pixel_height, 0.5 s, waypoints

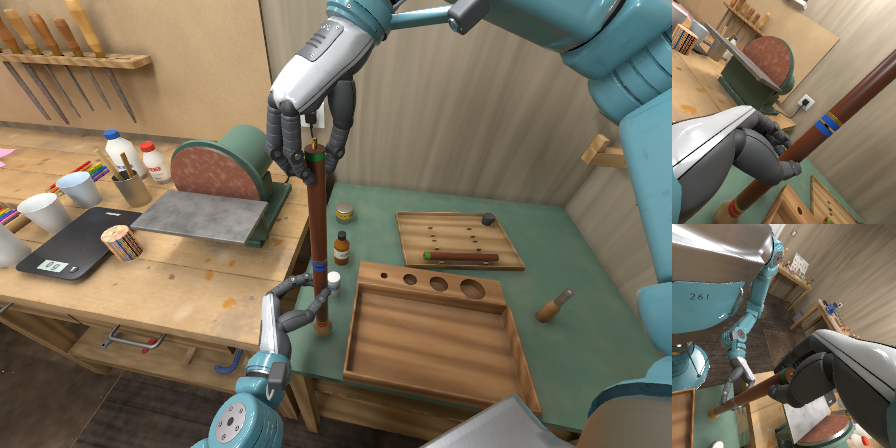R -23 168 269, -1 100 0, -85 -1 -53, 16, tips 14 30 124, 22 60 126, 4 61 126. L -35 416 269, 74 8 67, 67 0 -74, 19, tips 16 -27 124, 23 -61 126, 4 -62 125. Base. Head -22 44. Camera 600, 0 69 72, 100 0 0

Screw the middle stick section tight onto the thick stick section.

R314166431498598500485t503522492i499487495m500493497 L316286182500499501485t501460482i496528487m501513494 B500501500
